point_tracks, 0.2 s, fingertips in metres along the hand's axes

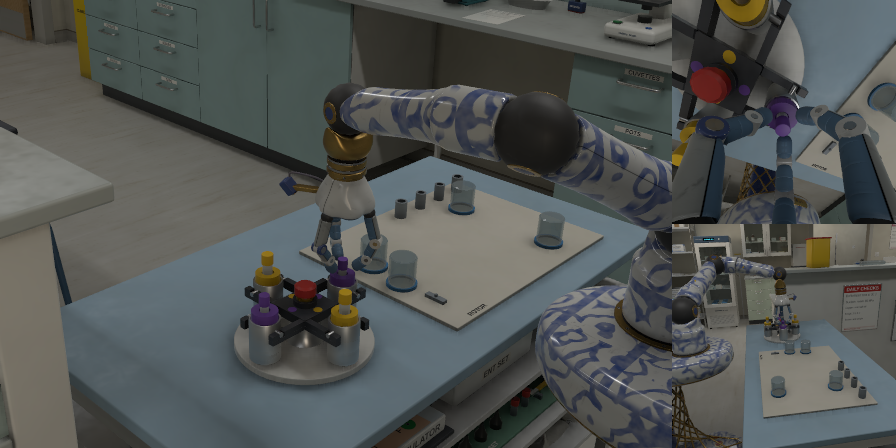R 10 55 1354, -4 88 48, 70 -32 64, 29, tips 0 -22 146, 20 11 147, -20 12 147. Base. Camera 764, 3 -90 -44
0: (344.6, 189.9, 1.296)
1: (330.5, 263.8, 1.338)
2: (352.2, 252.9, 1.370)
3 thumb: (0.000, -0.022, 0.146)
4 index: (0.020, 0.011, 0.147)
5 middle: (-0.020, 0.012, 0.147)
base: (0.000, 0.000, 0.000)

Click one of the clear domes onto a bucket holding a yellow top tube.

0: (346.8, 179.4, 1.292)
1: (331.0, 254.7, 1.331)
2: (355.9, 242.4, 1.367)
3 thumb: (0.000, -0.028, 0.146)
4 index: (0.024, 0.014, 0.147)
5 middle: (-0.025, 0.014, 0.147)
